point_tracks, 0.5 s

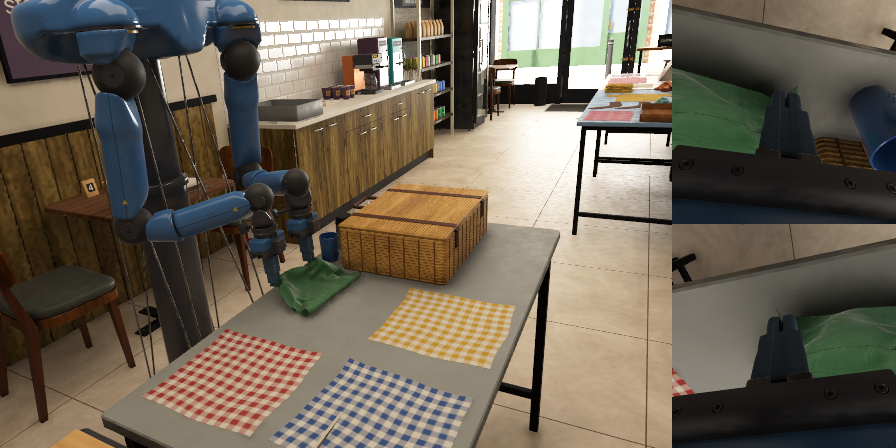R -166 144 1375, 13 94 31, 50 -33 80, 2. L -81 94 1496, 14 94 31, 49 -34 80, 2. Base. Camera 1451, -7 -94 -34
0: (265.1, 235.0, 1.338)
1: (270.5, 278.7, 1.367)
2: (275.3, 275.2, 1.384)
10: (300.7, 216.2, 1.459)
11: (309.3, 253.8, 1.505)
12: (305.3, 256.7, 1.488)
base: (0.000, 0.000, 0.000)

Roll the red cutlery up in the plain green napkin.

0: (268.9, 226.3, 1.322)
1: (276.6, 270.8, 1.347)
2: (281.0, 267.7, 1.363)
10: (304.6, 208.3, 1.443)
11: (315.1, 246.5, 1.486)
12: (310.8, 249.6, 1.467)
